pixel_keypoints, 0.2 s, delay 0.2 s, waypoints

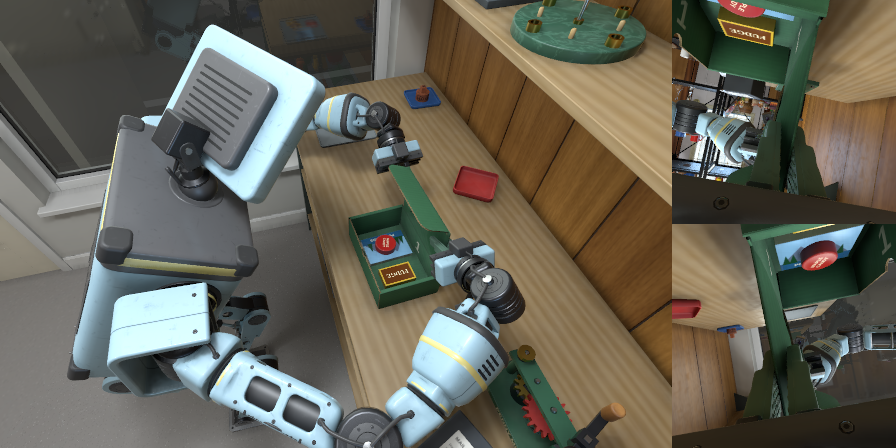R 221 37 807, -23 -40 89, -96 27 -13, 8. L 178 -76 904, 28 93 -24, 96 -25 13, 8. Base. Camera 816, -4 -64 -77

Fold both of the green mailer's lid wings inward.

R623570494609520498578534491 L550387496578448500553459493 B500500500
